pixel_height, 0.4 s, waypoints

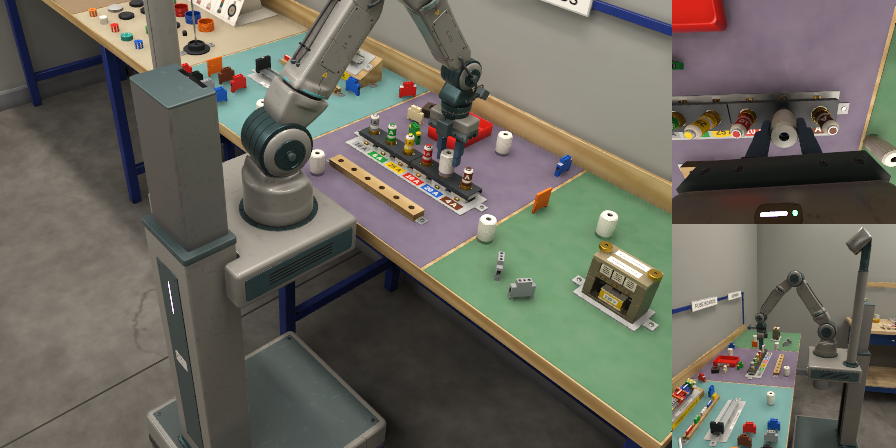R 294 885 1391, 1 100 0, 69 -1 -72, 36. Base. Camera 968, 2 62 79, 100 -3 0

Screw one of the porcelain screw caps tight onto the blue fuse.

R447158080501612500490 B500500500
